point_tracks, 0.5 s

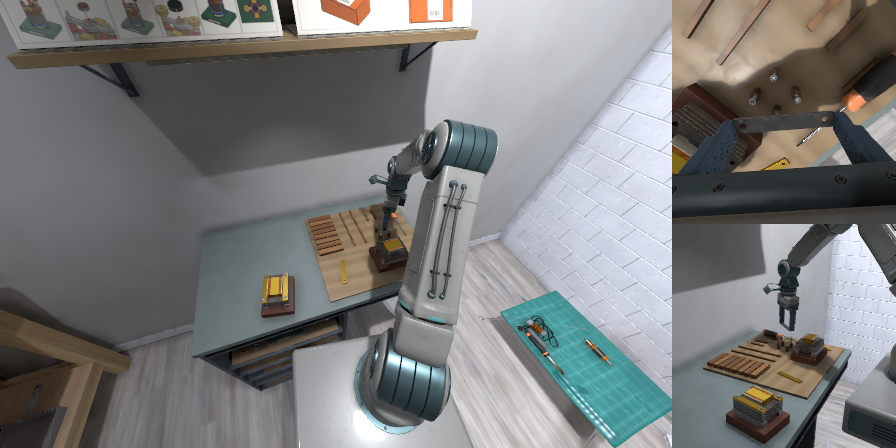R 211 -33 895, 0 68 73, 40 -67 62, 96. Base. Camera 748, 0 -68 -73
0: (393.7, 191.0, 0.806)
1: (384.0, 224.5, 0.859)
2: (391.5, 205.6, 0.931)
base: (0.000, 0.000, 0.000)

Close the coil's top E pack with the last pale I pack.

0: (399.3, 202.6, 0.749)
1: (383.2, 234.9, 0.810)
2: (401.2, 218.9, 0.864)
